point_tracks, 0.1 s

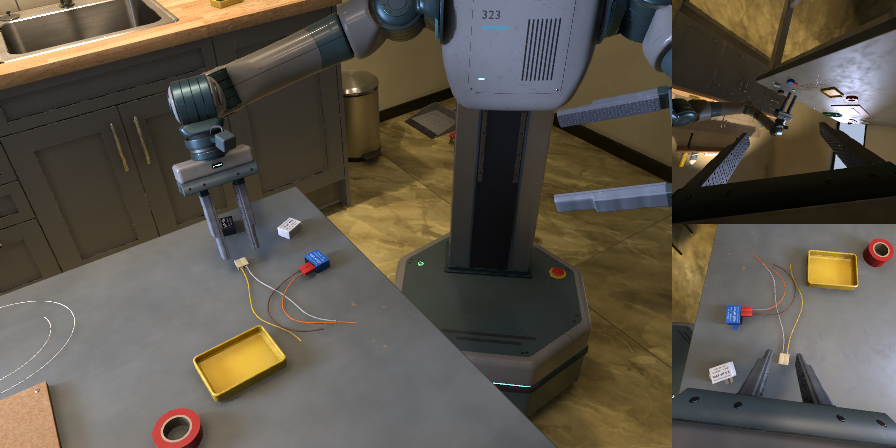R -169 39 1030, 22 92 32, -88 33 -33, 42. L 295 -84 752, -85 9 52, -22 83 -51, 128. Camera 679, -8 -80 -60
0: (218.3, 180.5, 0.991)
1: (254.6, 239.4, 1.040)
2: (221.0, 251.6, 1.019)
10: (674.5, 141.5, 0.691)
11: (565.3, 204.4, 0.715)
12: (567.3, 114.1, 0.790)

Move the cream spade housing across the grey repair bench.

0: (220.0, 190.3, 0.999)
1: (255.7, 247.8, 1.050)
2: (222.4, 260.1, 1.030)
10: (674.7, 141.7, 0.691)
11: (565.5, 204.6, 0.715)
12: (567.5, 114.3, 0.790)
